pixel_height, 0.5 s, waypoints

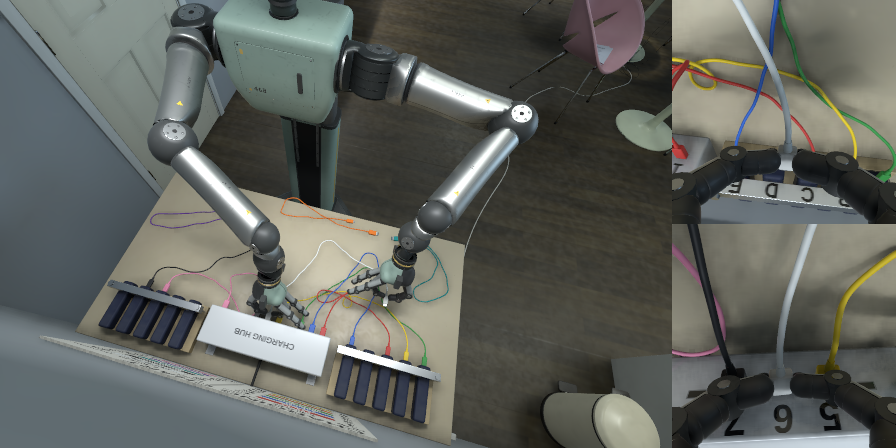R -151 924 181, -8 91 -41, 98 -1 -21, 10, tips 0 -16 129, 23 102 130, 0 12 130, -23 103 128. L 181 870 219, -16 90 -41, 97 6 -25, 7, tips 0 15 129, 23 -96 134, 0 -10 131, -23 -103 129. Base. Camera 966, 4 89 46, 100 -5 0

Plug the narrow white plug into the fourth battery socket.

R269314042499501500513t500493501i500500499m500510500r500500501 L384298095500500500493t500482487i500500500m500526480r500497497 B500500500
